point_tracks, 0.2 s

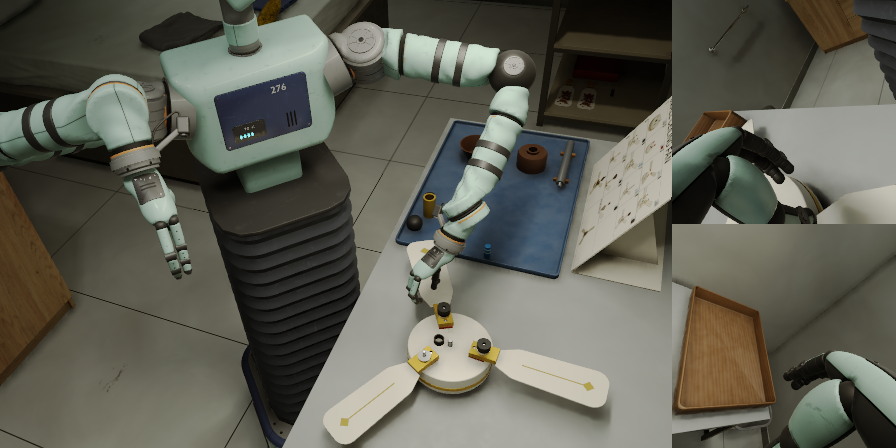R -224 31 892, 10 73 67, 37 60 -71, 81, tips 13 -10 103, 18 89 104, 3 90 105. L 187 140 1333, 10 73 67, 79 -46 39, 35, tips 12 -16 105, 18 -63 105, 4 -63 105. Base. Camera 1938, -10 -73 -67
0: (150.4, 178.2, 0.811)
1: (168.7, 223.6, 0.928)
2: (182.4, 268.4, 0.856)
3: (0.013, -0.010, 0.103)
4: (0.018, 0.089, 0.104)
5: (0.003, 0.090, 0.105)
10: (423.9, 249.5, 1.253)
11: (433.7, 283.3, 1.344)
12: (414.4, 296.5, 1.323)
13: (0.012, -0.016, 0.105)
14: (0.018, -0.063, 0.105)
15: (0.004, -0.063, 0.105)
base: (0.000, 0.000, 0.000)

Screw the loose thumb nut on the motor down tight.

0: (150.5, 177.9, 0.812)
1: (168.8, 223.3, 0.928)
2: (182.6, 268.1, 0.856)
10: (437.8, 257.4, 1.236)
11: (446.8, 291.1, 1.327)
12: (427.3, 304.7, 1.306)
13: (0.012, -0.015, 0.105)
